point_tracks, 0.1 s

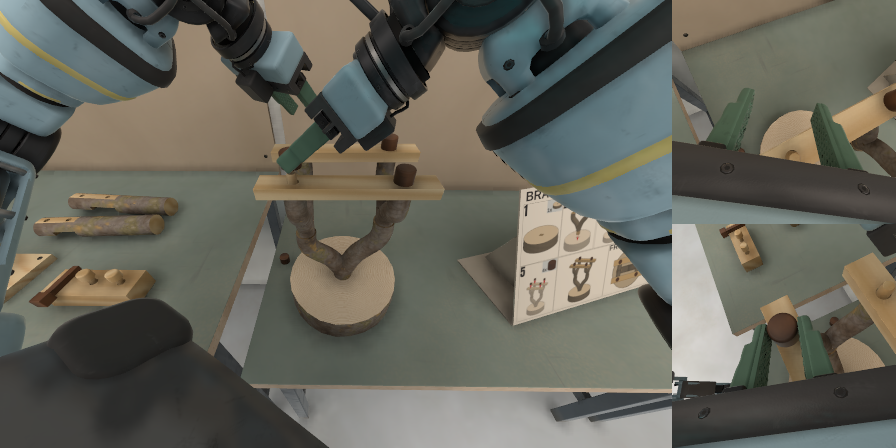R -50 -85 273, -71 37 59, 26 -65 72, 26. L -55 -197 385, 40 19 90, 80 40 -44, 54. Base. Head 29 42. Camera 504, 0 -74 -67
0: (375.1, 79.1, 0.202)
1: (286.6, 161.7, 0.257)
2: (301.3, 145.8, 0.290)
10: (251.5, 45.6, 0.278)
11: (319.6, 112.1, 0.369)
12: (287.7, 104.5, 0.402)
base: (0.000, 0.000, 0.000)
head: (0.506, 0.733)

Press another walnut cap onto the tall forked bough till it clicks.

0: (373.3, 83.3, 0.205)
1: (290.4, 158.7, 0.269)
2: (296.7, 151.7, 0.283)
